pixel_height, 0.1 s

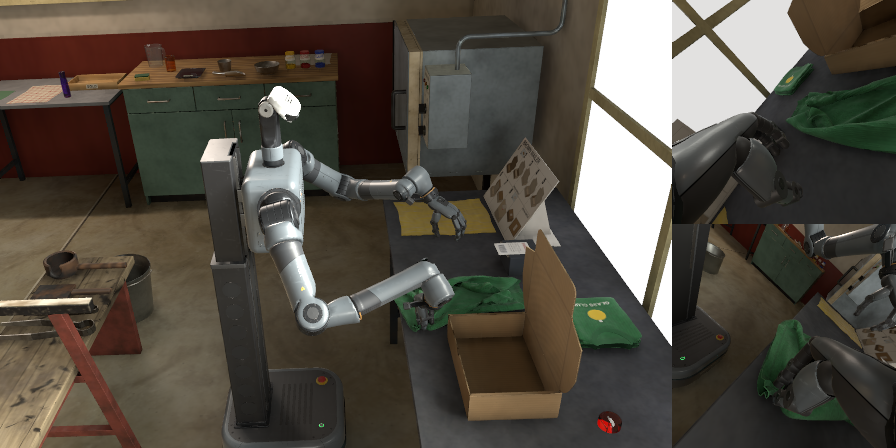R 215 1192 1514, 1 100 3, -11 -3 99, 1, tips 16 34 124, 24 51 125, 6 52 125, -13 49 121. L 337 1076 1842, 8 100 -4, -89 9 44, 52, tips 17 -12 124, 27 -81 125, 6 -81 125, -16 -81 121. Base. Camera 1210, -2 48 87, 100 4 0

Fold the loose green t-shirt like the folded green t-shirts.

R421323013500500501499t505536483i498478489m500489494r500499500 L446234133500500500499t500499500i500500500m500500500r500500500 B500500500
